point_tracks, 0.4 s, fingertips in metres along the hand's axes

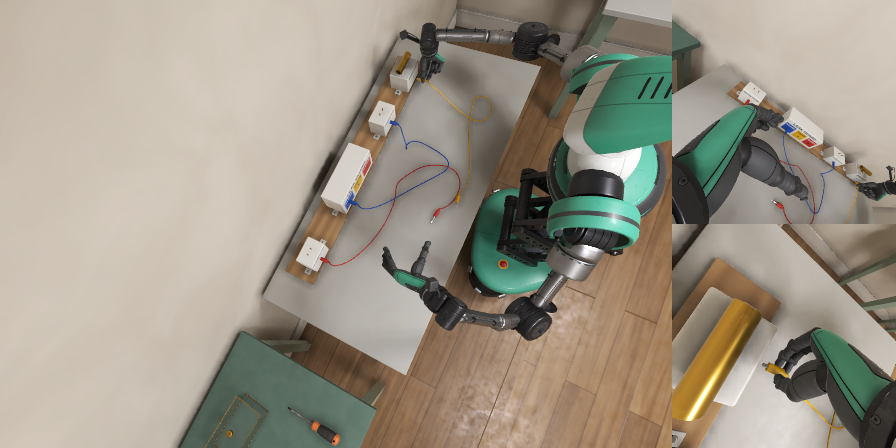R 356 -584 1534, -6 70 71, 58 -55 60, 7, tips 15 37 123, 23 60 125, 6 58 124, -10 43 56, -22 42 51. L 194 67 1050, 11 -79 60, 90 -18 -41, 96, tips 15 12 123, 21 -106 124, 4 -106 125, -13 -107 122, -28 -104 102. Base. Camera 1402, -20 -29 -94
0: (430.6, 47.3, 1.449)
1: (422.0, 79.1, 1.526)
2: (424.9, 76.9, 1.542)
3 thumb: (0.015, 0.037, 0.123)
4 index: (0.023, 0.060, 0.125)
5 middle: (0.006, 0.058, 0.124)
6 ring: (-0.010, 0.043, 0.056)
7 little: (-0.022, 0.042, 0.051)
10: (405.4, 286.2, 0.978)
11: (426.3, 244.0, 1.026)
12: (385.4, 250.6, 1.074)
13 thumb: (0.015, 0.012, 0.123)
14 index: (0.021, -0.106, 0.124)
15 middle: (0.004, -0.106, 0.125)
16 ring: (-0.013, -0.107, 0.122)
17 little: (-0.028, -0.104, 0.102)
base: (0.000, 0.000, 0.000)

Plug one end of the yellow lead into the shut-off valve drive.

0: (429.6, 46.8, 1.450)
1: (421.4, 78.3, 1.529)
2: (423.5, 76.7, 1.542)
3 thumb: (0.017, 0.049, 0.119)
4 index: (0.022, 0.052, 0.122)
5 middle: (0.006, 0.054, 0.122)
7 little: (-0.021, 0.042, 0.051)
10: (405.3, 286.2, 0.978)
11: (426.2, 244.1, 1.027)
12: (385.4, 250.6, 1.074)
